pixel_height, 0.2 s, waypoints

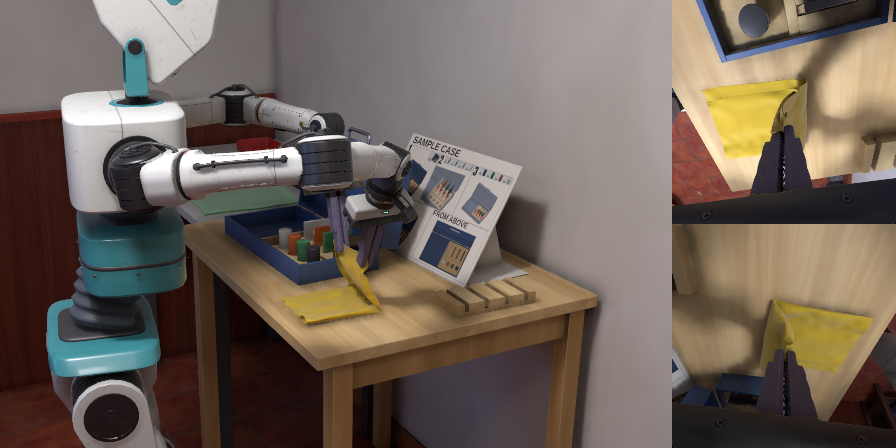R 61 625 1707, -17 90 40, -91 1 -42, 3. L 15 628 1799, 13 96 -27, 91 -1 42, 3. Base. Camera 744, 0 31 95, 100 0 0

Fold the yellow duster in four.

R346273091499496502501 L325259089500496500499 B499500500
